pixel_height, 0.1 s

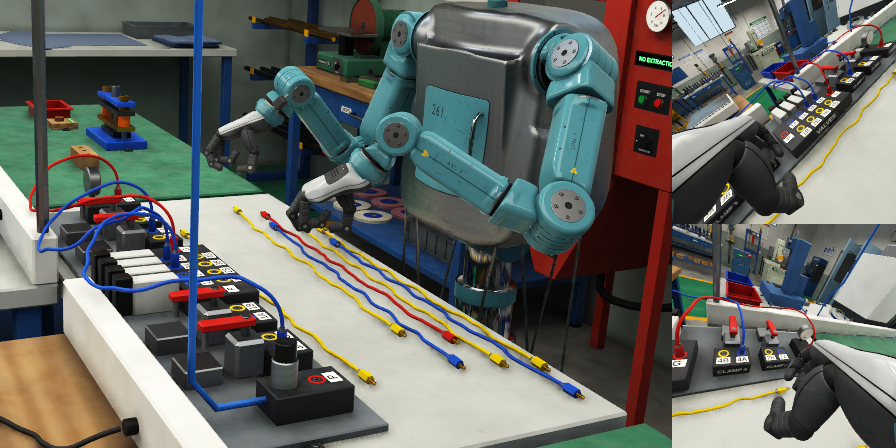R -189 482 1992, -9 94 -33, -97 0 25, 16, tips 17 25 107, 17 69 108, 6 44 74. L 1 482 1603, -6 97 24, 98 0 22, 15, tips 17 -25 107, 17 -68 107, 7 -43 74. Base. Camera 633, 2 28 96, 100 -6 0

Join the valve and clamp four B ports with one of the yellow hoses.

R228173151500500500501t501499501i500500500m500499499 L319234151500500500501t500500500i500500500m500500500 B499482468
